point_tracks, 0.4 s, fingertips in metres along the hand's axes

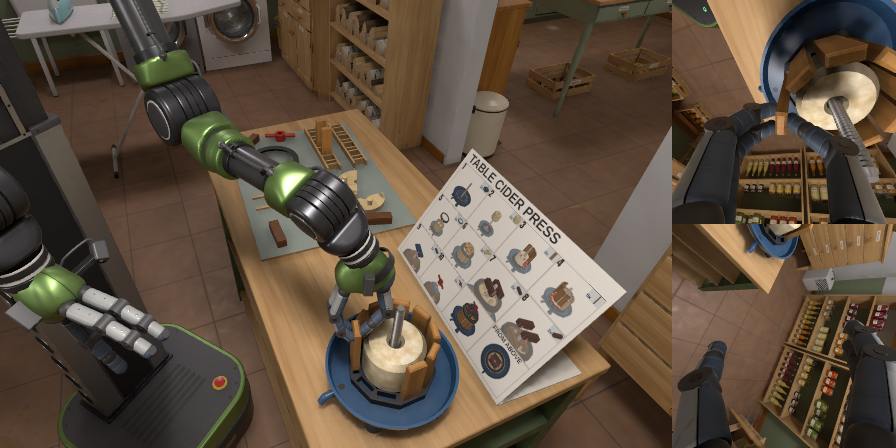R -252 158 537, 71 67 22, 60 -41 -69, 126, tips 0 -75 146, 12 74 147, -12 74 147. L 36 170 709, -6 87 50, 99 1 11, 5, tips 0 9 144, 12 -14 146, -12 -13 146. Base. Camera 773, 1 -74 -67
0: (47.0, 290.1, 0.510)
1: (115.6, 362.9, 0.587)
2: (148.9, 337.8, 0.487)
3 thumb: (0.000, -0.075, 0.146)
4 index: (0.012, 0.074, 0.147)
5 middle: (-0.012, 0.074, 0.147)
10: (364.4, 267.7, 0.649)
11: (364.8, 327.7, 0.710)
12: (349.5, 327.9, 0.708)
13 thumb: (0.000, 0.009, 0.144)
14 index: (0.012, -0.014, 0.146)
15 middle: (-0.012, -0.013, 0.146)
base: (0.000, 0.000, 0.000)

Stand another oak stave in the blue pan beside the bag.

0: (47.1, 290.1, 0.510)
1: (115.7, 363.0, 0.587)
2: (149.0, 337.8, 0.487)
10: (365.6, 277.5, 0.665)
11: (363.8, 335.4, 0.725)
12: (351.9, 335.5, 0.723)
13 thumb: (0.000, -0.018, 0.127)
14 index: (0.012, 0.011, 0.133)
15 middle: (-0.012, 0.014, 0.132)
